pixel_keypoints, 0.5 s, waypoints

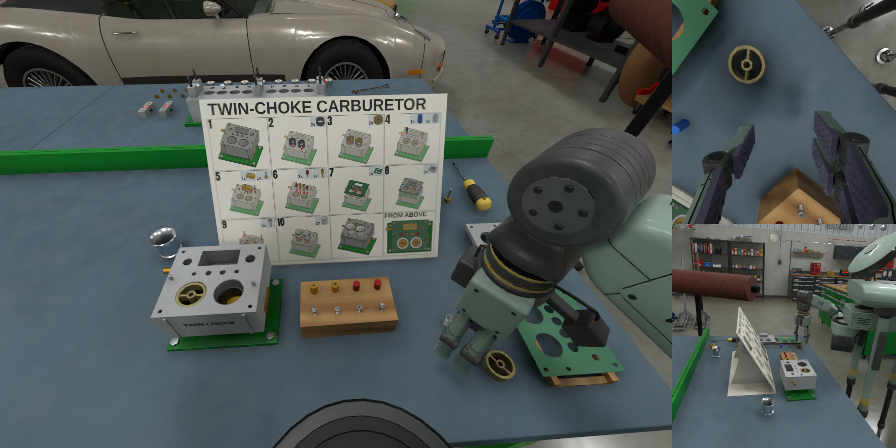R 171 148 382, -1 71 70, -69 50 -52, 51. Base. Head 13 45. Camera 1318, 0 -71 -70

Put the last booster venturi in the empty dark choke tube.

R722619538680657532666721526 B500500500
